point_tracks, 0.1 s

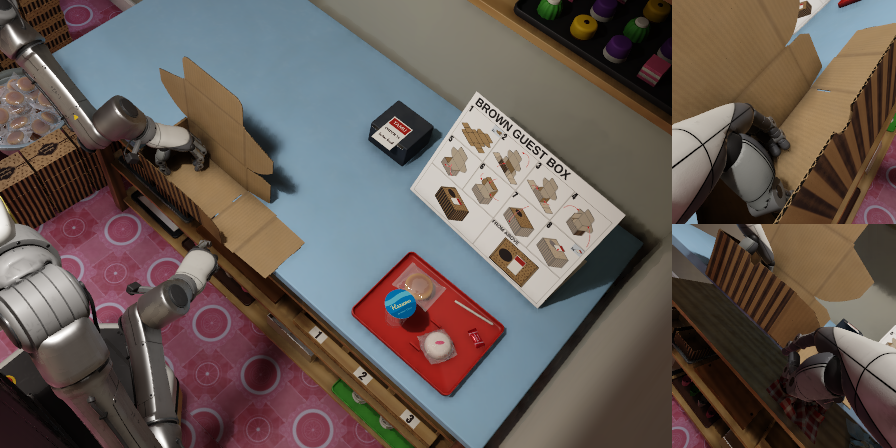R -306 112 1544, -2 28 96, 40 -88 27, 0, tips 27 86 101, 31 119 131, 6 43 71, -11 41 64. L -377 -137 1665, -5 54 84, -94 27 -23, 55, tips 13 -15 134, 25 -86 135, 6 -86 135, -11 -86 131. Base. Camera 2213, 8 -50 -86
0: (190.1, 259.9, 1.428)
1: (198.1, 276.2, 1.541)
2: (202.1, 268.3, 1.546)
3: (0.027, 0.086, 0.101)
4: (0.031, 0.119, 0.131)
5: (0.006, 0.043, 0.071)
6: (-0.011, 0.041, 0.064)
10: (173.7, 135.1, 1.564)
11: (166.0, 170.8, 1.656)
12: (196.1, 163.2, 1.673)
13: (0.013, -0.015, 0.134)
14: (0.025, -0.086, 0.135)
15: (0.006, -0.086, 0.135)
16: (-0.011, -0.086, 0.131)
base: (0.000, 0.000, 0.000)

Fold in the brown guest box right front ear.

0: (198.1, 252.4, 1.441)
1: (204.9, 269.1, 1.553)
2: (208.8, 261.3, 1.559)
3: (0.027, 0.086, 0.103)
5: (0.006, 0.043, 0.069)
10: (173.5, 136.7, 1.570)
11: (166.0, 172.2, 1.662)
12: (195.9, 164.6, 1.679)
13: (0.013, -0.016, 0.134)
